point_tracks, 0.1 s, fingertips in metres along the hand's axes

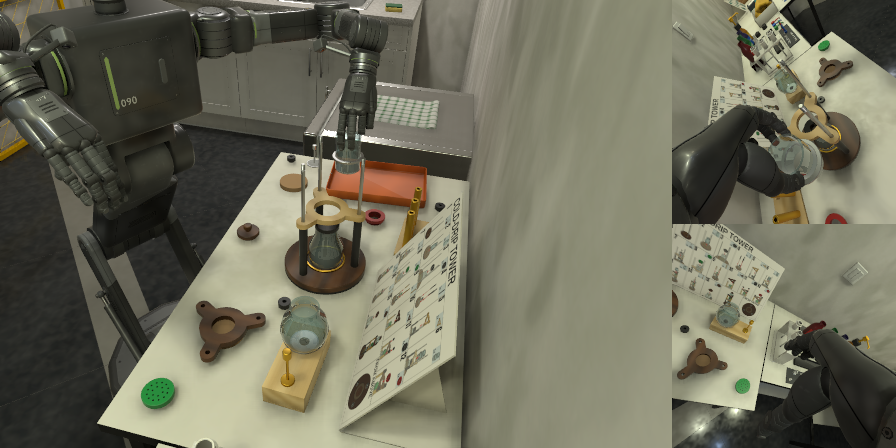R -356 -57 698, -4 79 61, 88 32 -35, 96, tips 15 -12 123, 21 106 124, 4 106 125, -13 107 122, -28 104 102. L 28 -193 1084, -4 78 62, 18 -60 78, 51, tips 17 -14 126, 25 -80 127, 3 -79 124, -10 -40 66, -21 -39 60. Base. Camera 803, 4 -79 -61
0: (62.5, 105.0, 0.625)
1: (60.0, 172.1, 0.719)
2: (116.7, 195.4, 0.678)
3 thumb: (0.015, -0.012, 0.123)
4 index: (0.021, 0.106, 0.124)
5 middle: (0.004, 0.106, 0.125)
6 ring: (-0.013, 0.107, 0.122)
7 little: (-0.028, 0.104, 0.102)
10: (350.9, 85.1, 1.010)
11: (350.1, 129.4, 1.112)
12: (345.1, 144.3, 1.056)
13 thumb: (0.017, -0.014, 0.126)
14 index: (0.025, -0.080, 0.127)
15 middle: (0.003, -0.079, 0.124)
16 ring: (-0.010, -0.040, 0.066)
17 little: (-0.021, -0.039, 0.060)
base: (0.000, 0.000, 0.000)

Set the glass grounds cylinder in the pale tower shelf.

0: (62.2, 104.8, 0.625)
1: (59.9, 172.0, 0.718)
2: (116.6, 195.3, 0.677)
10: (348.8, 78.2, 0.957)
11: (347.5, 126.7, 1.054)
12: (344.3, 139.2, 1.010)
13 thumb: (0.017, -0.024, 0.125)
14 index: (0.025, -0.076, 0.126)
15 middle: (0.003, -0.074, 0.123)
16 ring: (-0.010, -0.040, 0.067)
